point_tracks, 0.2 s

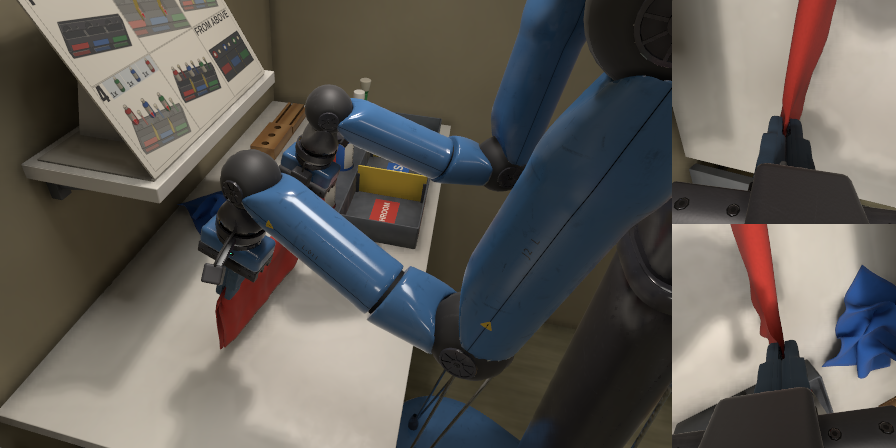R -74 -29 927, -28 68 68, -87 -48 13, 4. L -167 97 763, -28 68 68, 87 48 -13, 5. Base. Camera 704, 3 -79 -62
0: (311.5, 158.7, 0.846)
1: (301.1, 210.7, 0.926)
2: (290.4, 204.7, 0.929)
10: (238.4, 234.0, 0.682)
11: (234.2, 289.5, 0.762)
12: (220.6, 281.5, 0.765)
base: (0.000, 0.000, 0.000)

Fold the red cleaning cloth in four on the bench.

0: (311.4, 158.8, 0.846)
1: (300.2, 210.3, 0.926)
2: (291.1, 205.3, 0.929)
10: (238.5, 234.1, 0.682)
11: (234.6, 289.8, 0.762)
12: (220.3, 281.4, 0.765)
